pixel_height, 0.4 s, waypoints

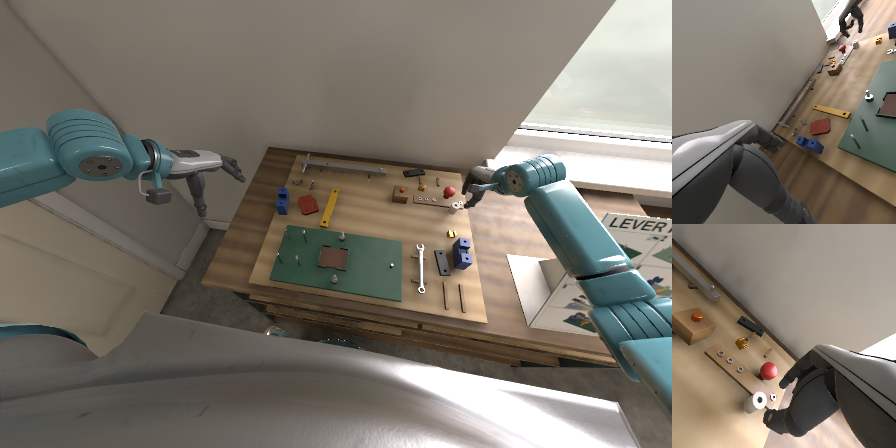R 376 506 410, 0 100 0, 16 0 99, 21, tips 15 22 124, 15 72 125, 6 43 74. L -257 390 328, 0 100 0, -50 0 -87, 96, tips 15 12 123, 21 -106 124, 4 -106 125. Base. Camera 588, 0 85 53, 100 0 0

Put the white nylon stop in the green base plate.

R456204047500501500501t500500500i500500500m500500500 L221193198
